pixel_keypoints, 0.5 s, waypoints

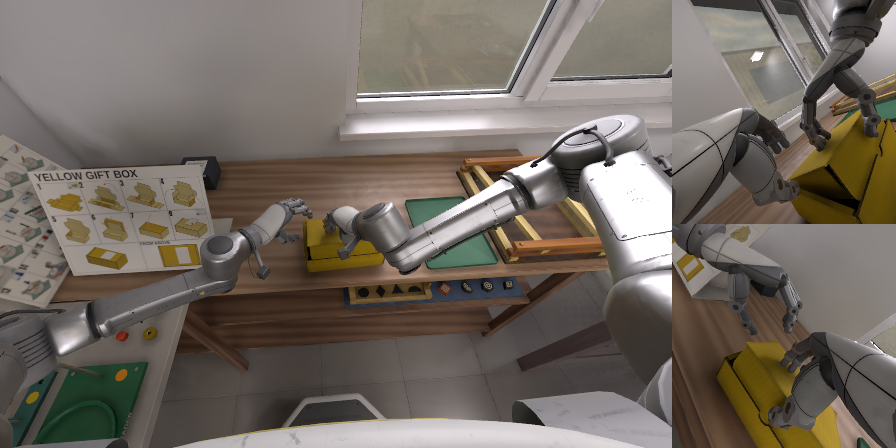R 9 45 725, -6 55 83, -52 -72 45, 64, tips 13 15 134, 26 97 135, 7 95 135, -11 85 132. L -95 5 731, 44 14 89, -41 91 5, 52, tips 13 -17 134, 25 -85 135, 6 -85 135, -11 -86 132. Base. Camera 702, 0 -63 -78

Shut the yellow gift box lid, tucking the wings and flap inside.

R510499531518558513498519529t498486500i498507501m498510501r500516499 L437491502459521502471482501t500501500i500499500m500499500r500499500 B500500500
